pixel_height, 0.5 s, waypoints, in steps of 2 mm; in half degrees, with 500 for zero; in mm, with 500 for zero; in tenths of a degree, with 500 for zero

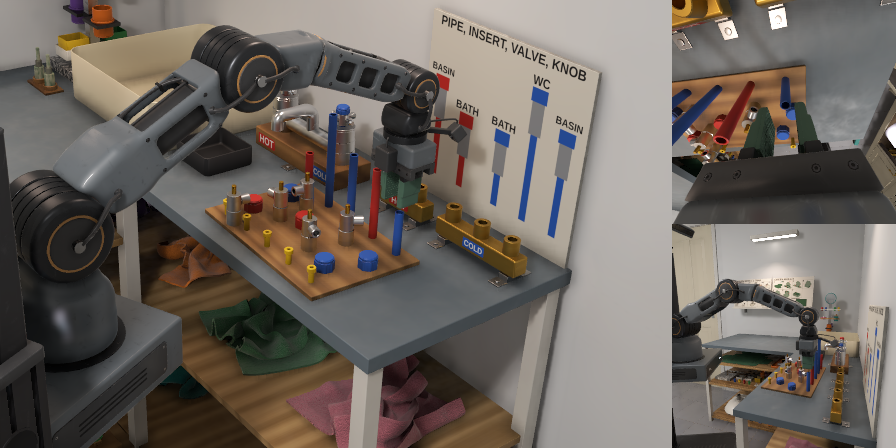R 142 785 1538, 0 100 1, 62 1 -78, 28. Base. Camera 1667, 2 48 88, 100 -5 0

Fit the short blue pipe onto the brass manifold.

R397226411
